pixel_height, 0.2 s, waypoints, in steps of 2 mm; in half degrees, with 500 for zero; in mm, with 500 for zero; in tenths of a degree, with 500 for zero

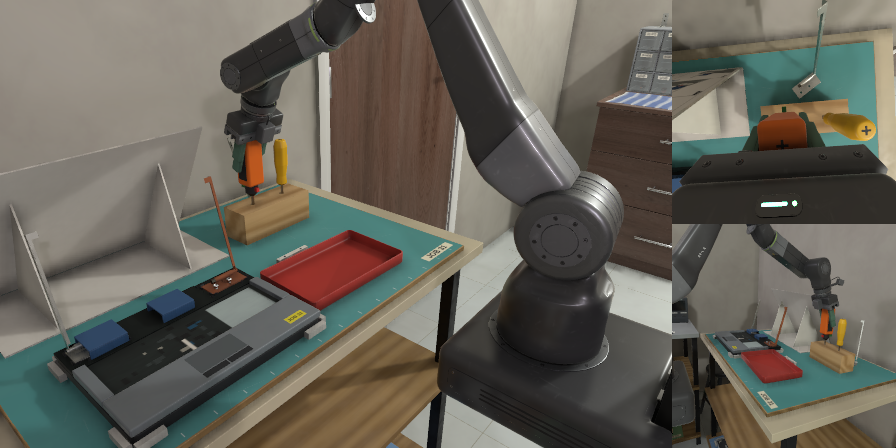R -191 348 1039, -27 93 25, 67 0 74, 42. Base. Camera 1325, 0 43 90, 100 1 0

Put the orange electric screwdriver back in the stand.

R246161488500500500524 B500500500
